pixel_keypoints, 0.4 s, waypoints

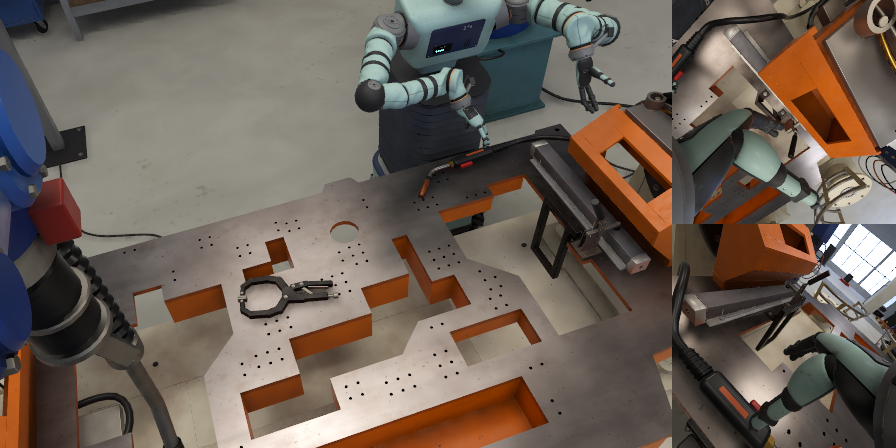R 452 -287 1953, 23 56 80, 50 63 -59, 81, tips 12 -10 103, 18 88 105, 3 90 105. L 713 -341 1625, 44 80 -40, 10 -49 -87, 81, tips 13 10 103, 18 -89 104, 3 -89 105. Base. Camera 1435, -6 -66 -75

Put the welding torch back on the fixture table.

R634324491628352490647374493t500500500i500502500m500500500 L737262500t500500500i500500500m500500500 B500500500
